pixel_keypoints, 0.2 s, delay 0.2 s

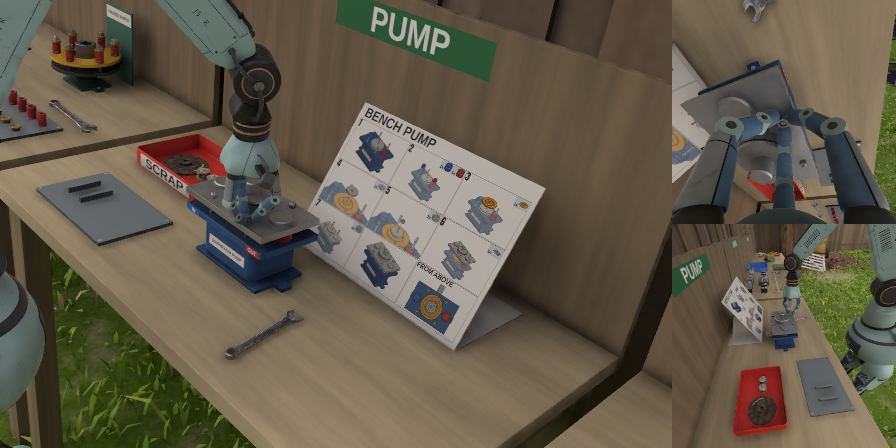R -150 -18 1291, -11 83 55, -99 -16 6, 12, tips 0 -15 147, 12 6 146, -12 8 147. Base. Camera 758, 12 -87 -48

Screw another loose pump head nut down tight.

R414390501414488497409478505t500507498i495499497m503494497
